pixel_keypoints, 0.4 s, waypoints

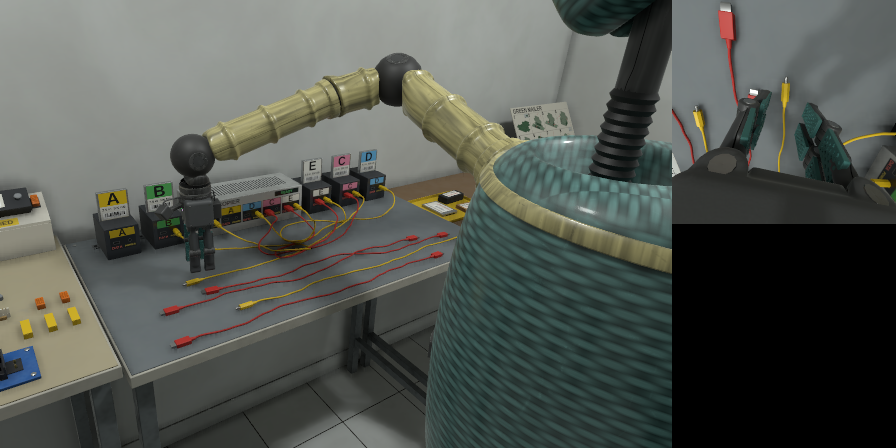R -298 74 1092, -5 91 41, -42 -40 82, 44. Base. Camera 598, 6 -91 -41

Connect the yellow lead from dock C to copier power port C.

R361483507367564517360552496 B500500500
